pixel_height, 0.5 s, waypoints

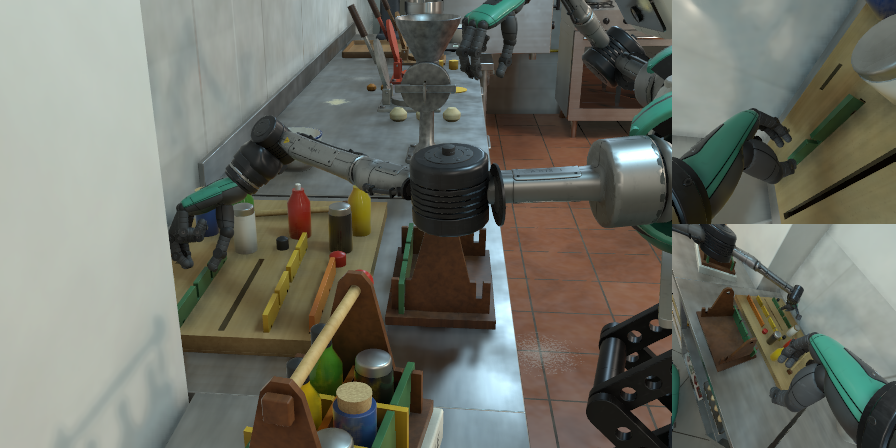R 256 238 1317, -7 100 -3, -88 -7 -47, 40, tips 15 19 124, 24 74 125, 6 75 125, -10 40 67, -21 39 60. L -225 471 1064, -13 92 -38, 98 7 -17, 26, tips 15 -26 124, 24 -67 126, 6 -67 125, -10 -40 66, -21 -39 59. Base. Camera 549, -1 36 93, 100 3 0

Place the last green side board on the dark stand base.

R487070311500500500501t500500500i500500500m500500500r500500499l500500500 L200272057500500500489t500495500i500506500m500504500r500500499l500500500 B500500500
